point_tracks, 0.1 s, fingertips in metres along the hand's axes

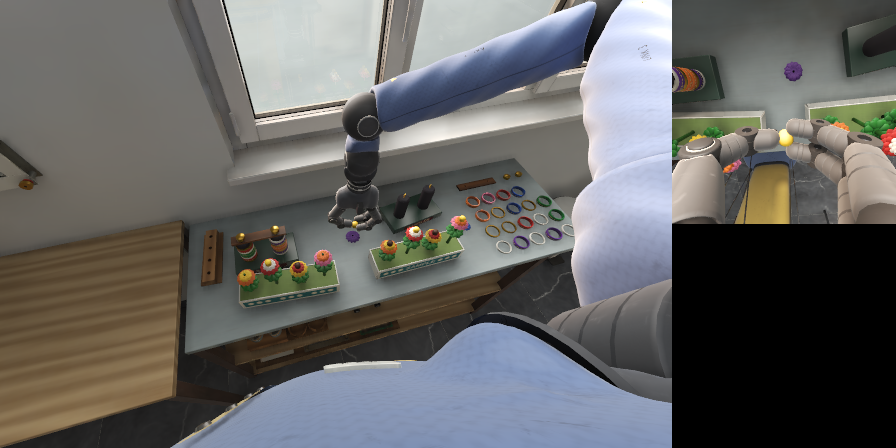R 54 4 833, -1 56 83, 100 -8 6, 7, tips 0 -17 158, 15 12 160, -15 14 160. Base. Head -15 55. Camera 1649, 0 -57 -82
0: (356.0, 199.0, 0.734)
1: (348.7, 224.6, 0.832)
2: (357.5, 224.0, 0.834)
3 thumb: (0.000, -0.017, 0.158)
4 index: (0.015, 0.012, 0.160)
5 middle: (-0.015, 0.014, 0.160)
base: (0.000, 0.000, 0.000)
head: (-0.262, 0.960)

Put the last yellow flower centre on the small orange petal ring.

0: (351.4, 199.7, 0.720)
1: (345.2, 225.5, 0.819)
2: (353.1, 225.9, 0.818)
3 thumb: (0.000, -0.015, 0.157)
4 index: (0.015, 0.011, 0.160)
5 middle: (-0.015, 0.011, 0.159)
head: (-0.260, 0.959)
